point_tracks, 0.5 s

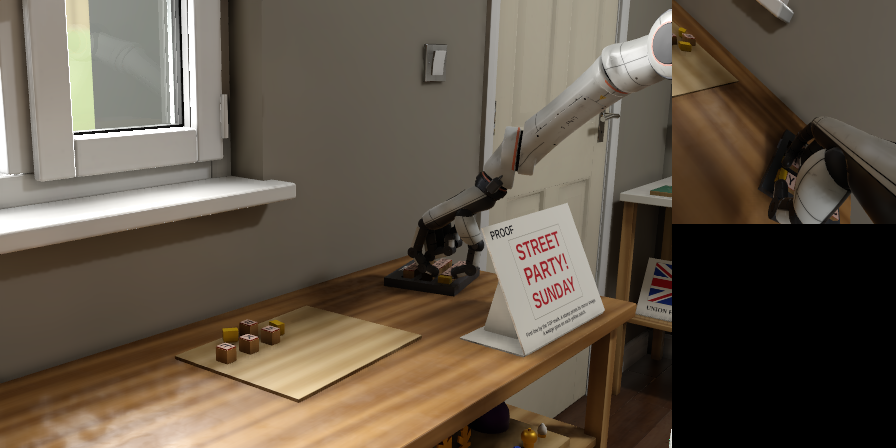R 217 107 1585, 0 98 17, -89 -8 44, 11, tips 24 43 155, 26 88 157, 9 64 90, -14 61 80, -32 60 73. Base. Camera 1218, 1 -98 -21
0: (445.5, 217.4, 1.564)
1: (451.4, 277.5, 1.578)
2: (436.4, 275.8, 1.591)
3: (0.024, 0.043, 0.155)
4: (0.026, 0.088, 0.157)
5: (0.009, 0.064, 0.090)
6: (-0.014, 0.061, 0.080)
7: (-0.032, 0.060, 0.073)
base: (0.000, 0.000, 0.000)

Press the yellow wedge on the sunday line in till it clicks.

0: (446.3, 213.9, 1.558)
1: (449.3, 273.7, 1.577)
2: (439.1, 272.3, 1.587)
3: (0.024, 0.050, 0.154)
4: (0.026, 0.082, 0.156)
5: (0.009, 0.061, 0.106)
6: (-0.014, 0.057, 0.094)
7: (-0.030, 0.055, 0.085)
